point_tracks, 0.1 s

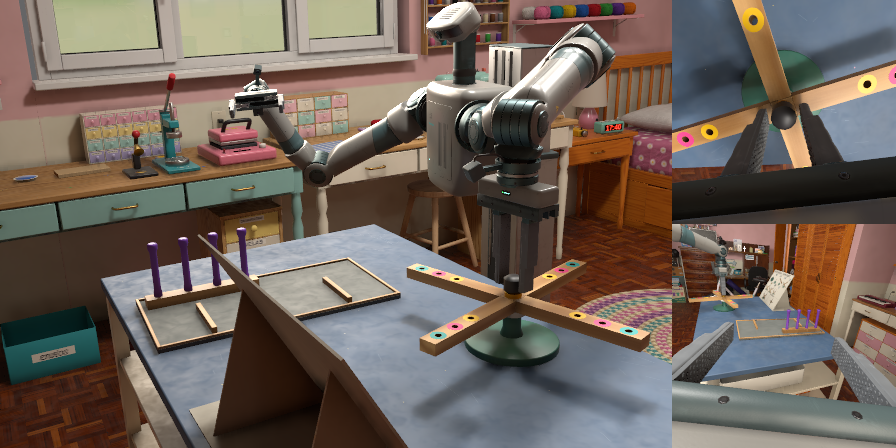R -228 -325 1963, 10 38 -92, -99 12 -6, 128. L 292 91 1124, 4 95 30, -55 -22 80, 41. Base. Camera 548, -4 -96 -29
0: (255.9, 100.6, 2.073)
1: (281.4, 107.0, 1.968)
2: (229.9, 112.6, 1.959)
10: (515.3, 208.3, 1.089)
11: (499.1, 273.3, 1.149)
12: (527.2, 284.0, 1.100)
base: (0.000, 0.000, 0.000)

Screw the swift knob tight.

0: (255.9, 100.6, 2.073)
1: (281.4, 107.0, 1.968)
2: (229.9, 112.5, 1.959)
10: (515.0, 208.8, 1.089)
11: (507.8, 277.1, 1.132)
12: (517.3, 280.7, 1.116)
